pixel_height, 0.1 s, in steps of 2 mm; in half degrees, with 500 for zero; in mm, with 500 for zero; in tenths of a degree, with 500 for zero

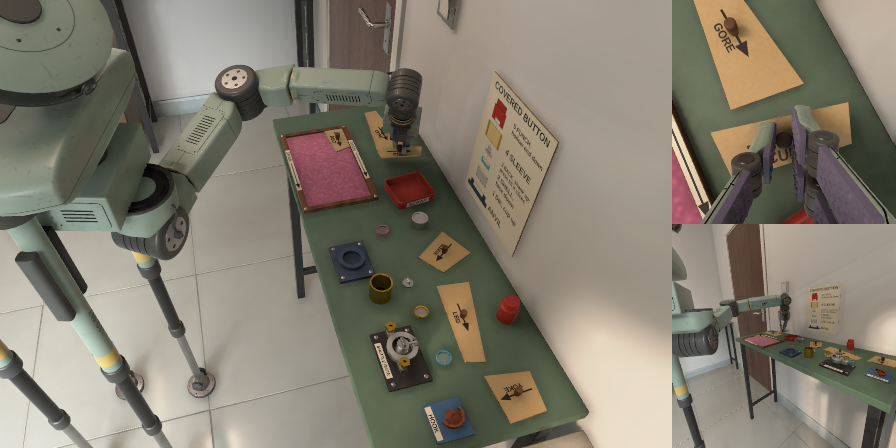R 169 819 1042, 9 90 43, 98 0 -20, 11. Base. Camera 1740, 0 73 68, 100 -1 0

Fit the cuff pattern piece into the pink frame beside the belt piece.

R393138468499520500489
